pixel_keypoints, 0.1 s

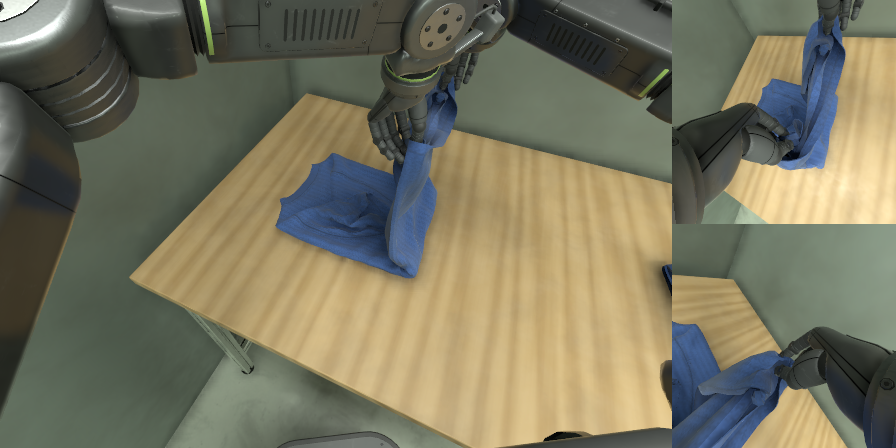R 196 -251 575, 0 61 79, 6 -79 61, 0, tips 15 41 102, 19 52 107, 2 41 103, -11 40 103, -24 42 92. L 113 -107 461, 35 76 54, 41 39 -82, 0, tips 17 -43 101, 18 -53 107, 4 -41 102, -11 -40 102, -24 -43 92. Base. Head -6 52. Camera 577, 0 -62 -79

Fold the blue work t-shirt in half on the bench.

R663185473636304476634296476t505531477i497470485m502494496r500500500l500500500 L592272473614404472605399473t503471479i498531485m501506497r500499500l500499500 B500500500 E501500
